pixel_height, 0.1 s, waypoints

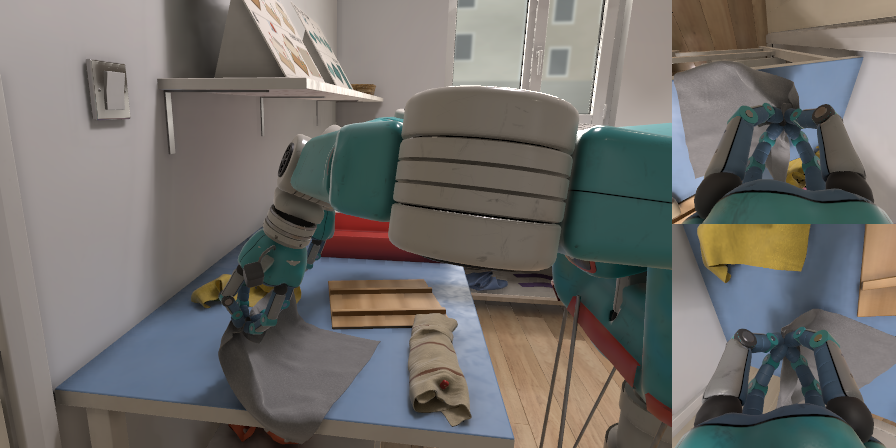R -78 263 740, -42 91 7, 50 29 -82, 3, tips 0 -9 120, 9 0 119, 0 8 120, -3 0 117. L -113 265 549, -42 91 7, -76 -30 -58, 6, tips 0 9 119, 9 0 119, 0 -10 120, -8 0 119. Base. Camera 371, 0 24 97, 100 0 0

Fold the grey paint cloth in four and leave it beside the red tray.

R317239158500500500497t500514491i478500484m500478484r516500488 L284283156500500500494t500486491i478500485m500523484r521500484 B500500500
